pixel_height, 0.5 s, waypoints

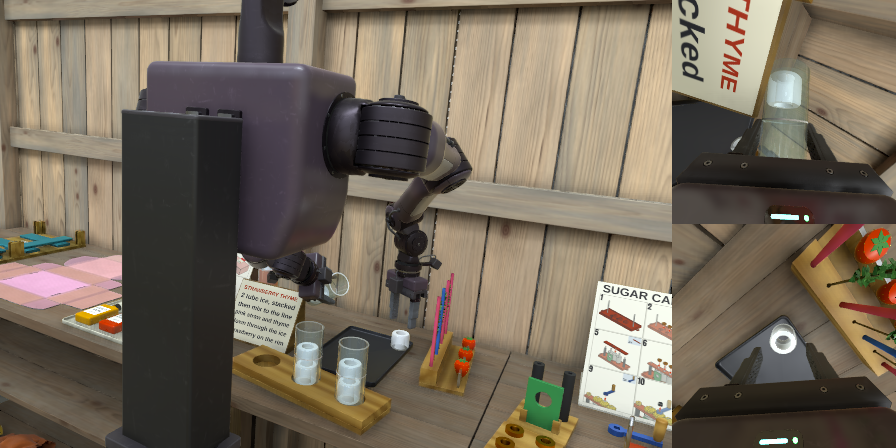R 210 487 1266, 0 100 0, 53 0 -85, 62. L 18 427 1290, 49 51 71, 0 -81 58, 59. Base. Camera 570, 1 19 98, 100 -7 0

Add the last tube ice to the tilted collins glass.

R401325065 L330287144500500500489 B500500500
